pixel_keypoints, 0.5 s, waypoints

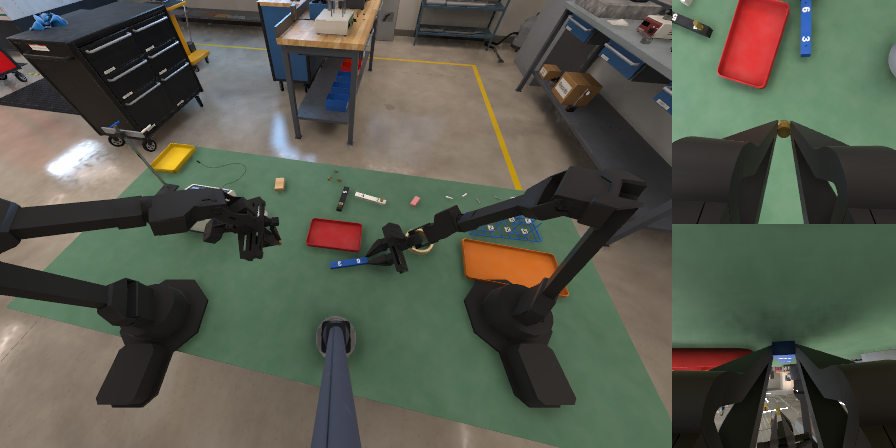R 103 110 706, -82 43 39, 15 81 -56, 19. L -159 45 593, 31 41 86, 11 88 -46, 11. Head 0 55. Camera 1508, 0 -57 -82

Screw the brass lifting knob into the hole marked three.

R567528501530544496532557504 L447493531464532527465520522
